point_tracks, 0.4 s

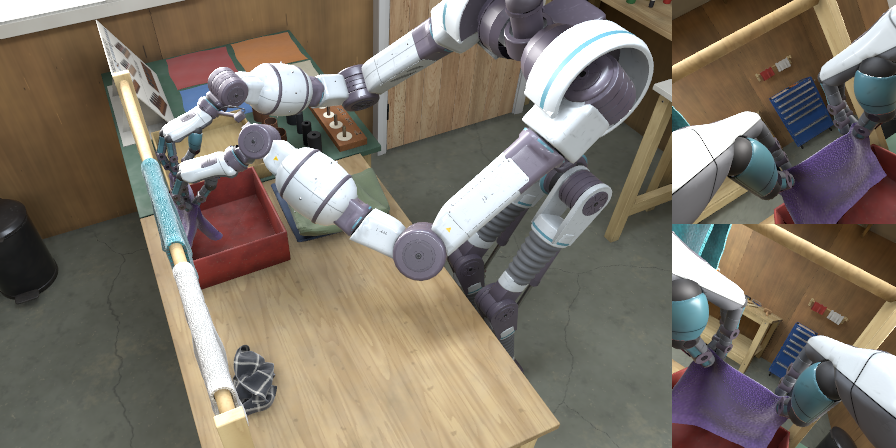R -418 -146 1576, -24 84 48, -83 7 -55, 1, tips 18 43 153, 29 64 155, 6 64 154. L -359 -56 1481, -33 69 64, 90 4 43, 1, tips 22 -45 154, 27 -67 156, 6 -66 153. Base. Camera 1221, -4 -71 -71
0: (181.5, 125.5, 1.518)
1: (180.0, 167.4, 1.581)
2: (172.3, 167.6, 1.570)
3: (0.018, 0.043, 0.153)
4: (0.029, 0.064, 0.155)
5: (0.006, 0.064, 0.154)
10: (199.3, 163.8, 1.404)
11: (194.5, 200.6, 1.486)
12: (185.8, 200.1, 1.477)
13: (0.022, -0.045, 0.154)
14: (0.027, -0.067, 0.156)
15: (0.006, -0.066, 0.153)
base: (0.000, 0.000, 0.000)

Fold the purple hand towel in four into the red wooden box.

0: (182.5, 139.0, 1.545)
1: (180.6, 179.6, 1.608)
2: (173.4, 179.8, 1.597)
3: (0.024, 0.072, 0.143)
4: (0.029, 0.043, 0.147)
5: (0.007, 0.055, 0.150)
10: (200.8, 178.3, 1.432)
11: (195.6, 213.4, 1.514)
12: (187.6, 213.0, 1.505)
13: (0.025, -0.073, 0.143)
14: (0.029, -0.046, 0.147)
15: (0.006, -0.062, 0.151)
